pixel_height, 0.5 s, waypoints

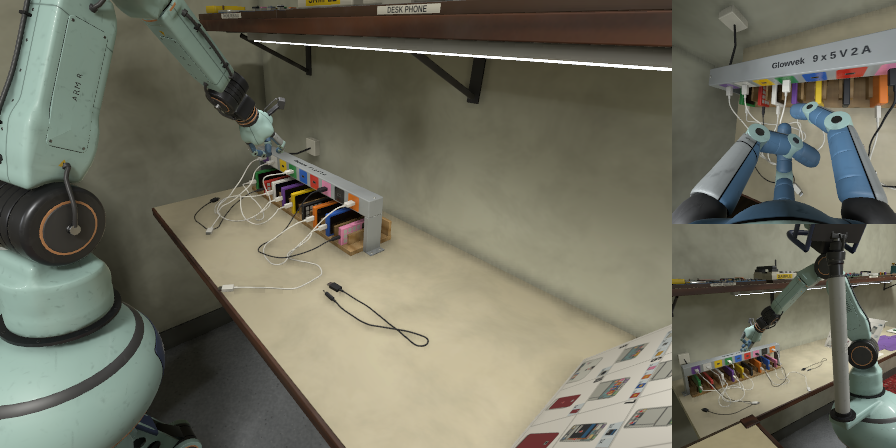R -177 307 1052, 26 71 66, 14 65 -75, 26, tips 0 29 103, 15 8 147, -15 9 147. Base. Camera 536, 0 46 89, 100 -1 0

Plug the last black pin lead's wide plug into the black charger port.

R304179195492471501501t500501500i499500500m500500500 B500500500
